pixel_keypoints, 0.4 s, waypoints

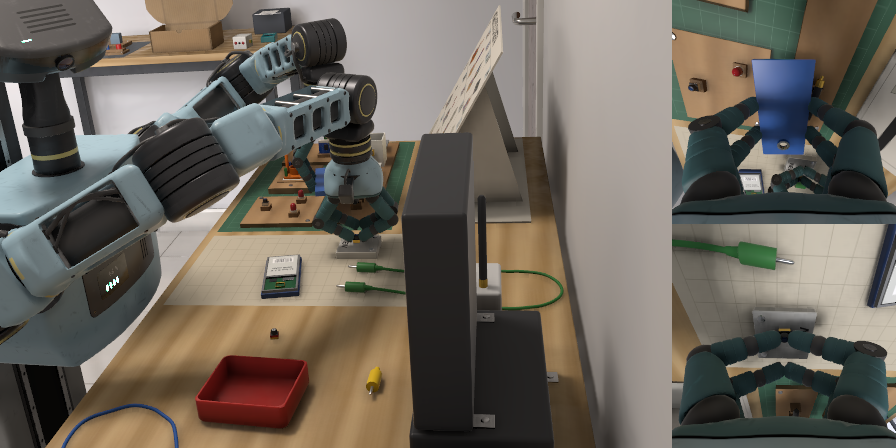R 34 23 1237, 9 89 45, -99 3 15, 5, tips 19 -10 109, 19 11 108, -19 7 108, -19 -7 108. L -7 -74 1355, 9 92 39, 100 -8 -2, 45, tips 19 30 130, 19 -31 131, -19 -31 131, -19 30 131. Base. Camera 517, -9 -92 -39

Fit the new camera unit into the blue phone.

R482388457497504459484504458t500502499i500497498m500499499r500501499 L488324500510428500479432500t500464486i500555464m501554463r500447466 B500500500
